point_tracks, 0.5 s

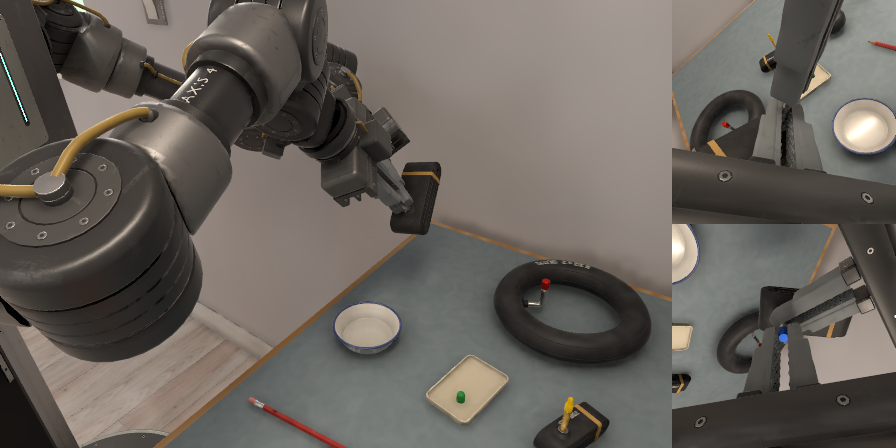R 67 -42 644, 55 42 73, 0 -87 50, 9. L 83 -32 673, 43 78 -45, -78 58 26, 7. Camera 506, -7 -85 -52
0: (336.4, 139.0, 0.557)
1: (388.5, 199.4, 0.637)
2: (387.3, 180.3, 0.651)
10: (356.7, 135.4, 0.727)
11: (389.7, 205.0, 0.676)
12: (405.9, 193.1, 0.670)

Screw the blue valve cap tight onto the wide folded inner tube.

0: (335.8, 139.3, 0.557)
1: (390.1, 204.0, 0.632)
2: (384.8, 176.4, 0.656)
10: (356.5, 135.0, 0.726)
11: (391.5, 203.1, 0.675)
12: (403.7, 194.2, 0.670)
